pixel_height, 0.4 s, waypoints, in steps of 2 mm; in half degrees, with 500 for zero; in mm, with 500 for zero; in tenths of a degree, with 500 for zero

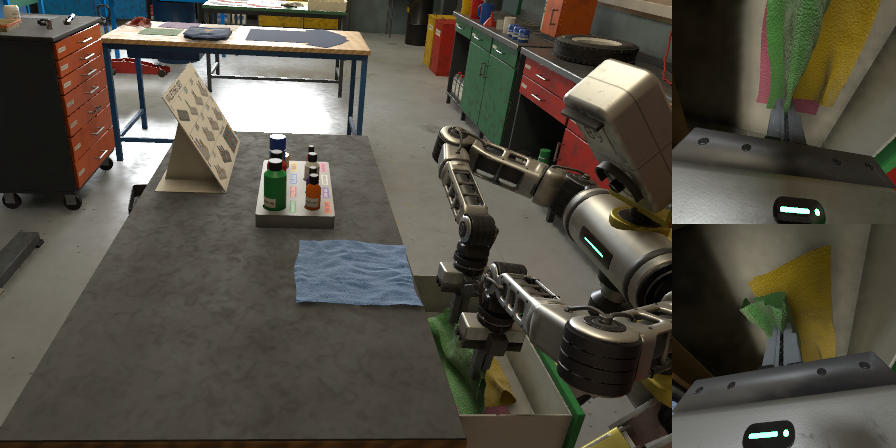R 300 723 988, -8 99 -10, 99 8 7, 2. L 310 725 821, -8 100 -1, 99 8 7, 2. Base. Camera 1474, 3 46 89, 100 -6 0

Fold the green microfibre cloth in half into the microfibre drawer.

R461325365500500495501 L484379364500500495501 B500500500
